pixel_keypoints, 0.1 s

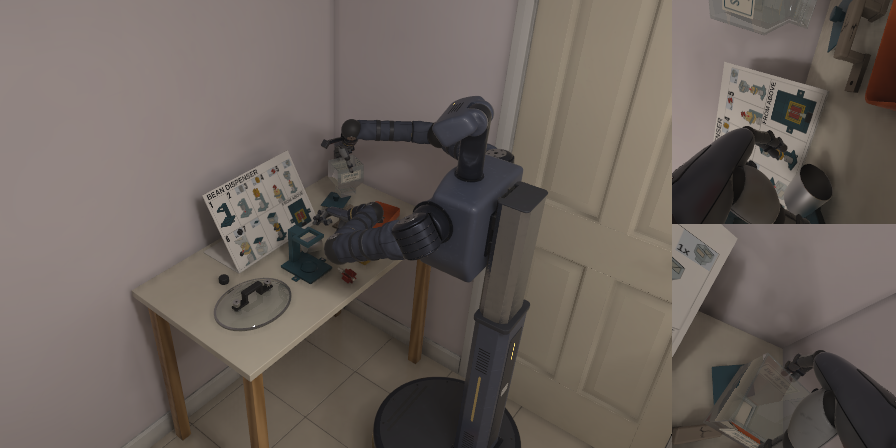R 36 -231 2461, 19 76 62, -40 -52 75, 85, tips 15 -3 124, 24 96 125, 6 97 125, -10 42 56, -22 42 51. L -43 27 2340, -64 70 32, 52 70 -49, 84, tips 15 3 125, 24 -96 126, 7 -96 126, -10 -40 66, -21 -39 60. Base. Camera 1441, 0 -82 -57

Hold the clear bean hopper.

R503369500513417502504400498t501526501i499487502m500488500r500500501l500500500 L503484506489532506476506503t500497500i500504500m500503500r500500500l500500500 B500500500
